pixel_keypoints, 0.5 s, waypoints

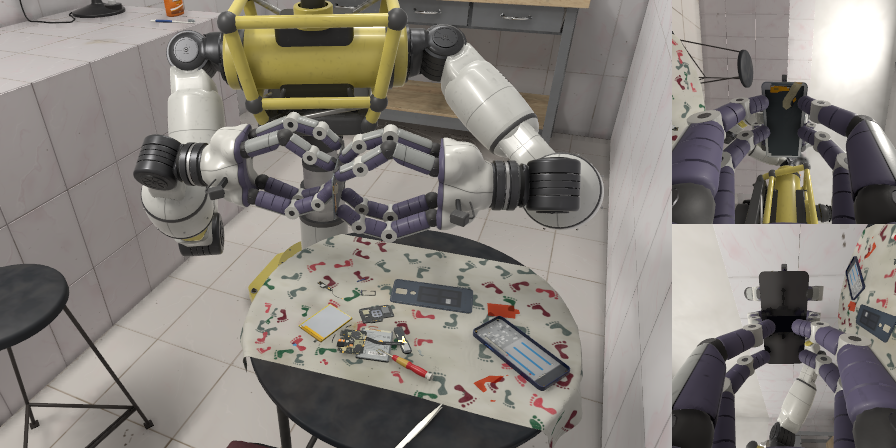R -13 -99 975, 98 6 -19, 5 84 54, 26, tips 29 -26 234, 29 26 234, -29 40 234, -29 -39 234. L 25 -69 927, -99 -2 14, -6 -84 -54, 47, tips 29 35 235, 29 -38 235, -29 -38 235, -29 38 235. Camera 733, -2 -84 -54

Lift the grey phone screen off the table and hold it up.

R430414500491399498493437501t500500500i500500500m500485497r500514498 L583440501511406495514471506t500512500i500491500m500491500r500507500
